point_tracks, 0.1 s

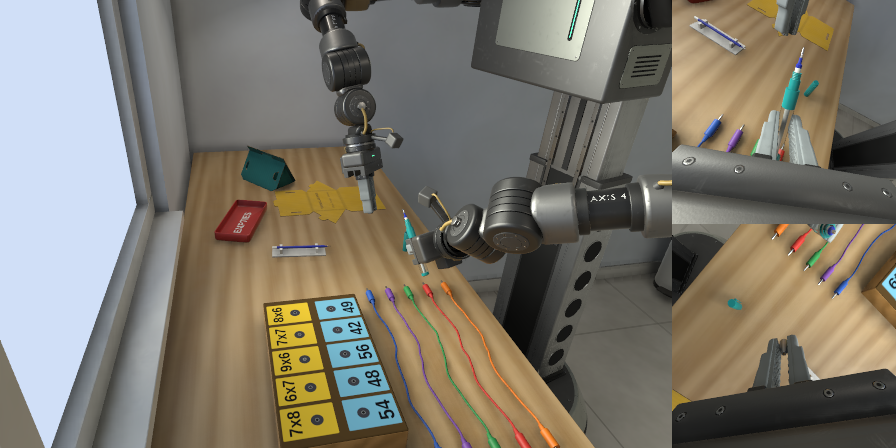R 73 -38 1008, 16 96 20, -41 26 -88, 10. L 157 45 905, -29 14 95, 90 -29 32, 13. Base. Camera 1323, 3 -88 -48
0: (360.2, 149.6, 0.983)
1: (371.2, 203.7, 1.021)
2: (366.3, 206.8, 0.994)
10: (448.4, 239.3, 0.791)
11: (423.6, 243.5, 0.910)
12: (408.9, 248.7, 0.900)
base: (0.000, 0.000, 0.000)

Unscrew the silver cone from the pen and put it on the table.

0: (353.0, 158.1, 1.015)
1: (358.3, 209.3, 1.063)
2: (354.7, 212.1, 1.046)
10: (448.3, 239.0, 0.792)
11: (420.7, 244.3, 0.909)
12: (411.7, 247.4, 0.902)
